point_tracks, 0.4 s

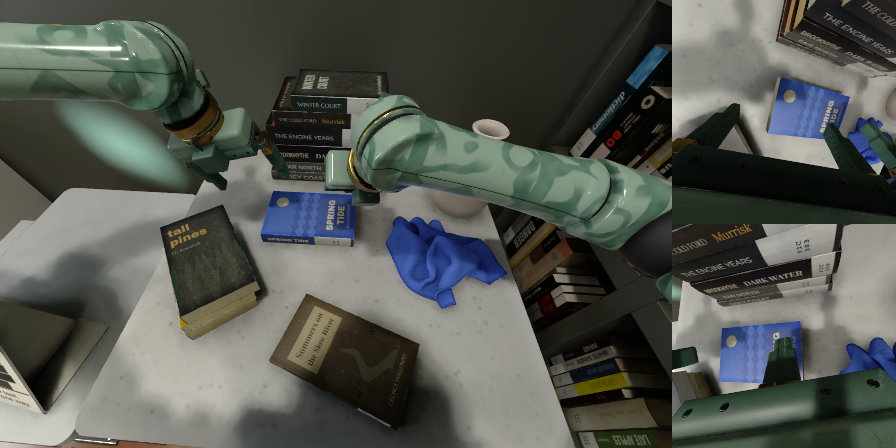R 25 -66 481, -16 6 98, 99 1 16, 0. L -145 -80 470, 25 40 88, 97 -12 -23, 110. Base. Head 9 52. Camera 1189, 0 -62 -78
0: (369.2, 167.6, 0.363)
1: (343.9, 184.9, 0.479)
2: (355.1, 185.2, 0.482)
10: (202.9, 126.0, 0.365)
11: (285.6, 170.1, 0.456)
12: (217.2, 181.8, 0.485)
base: (0.000, 0.000, 0.000)
head: (0.150, 0.900)

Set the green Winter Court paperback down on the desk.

0: (378.1, 131.3, 0.336)
1: (349.1, 160.1, 0.452)
2: (361.0, 160.7, 0.456)
10: (196.9, 92.0, 0.342)
11: (280.5, 146.0, 0.435)
12: (217.9, 157.9, 0.461)
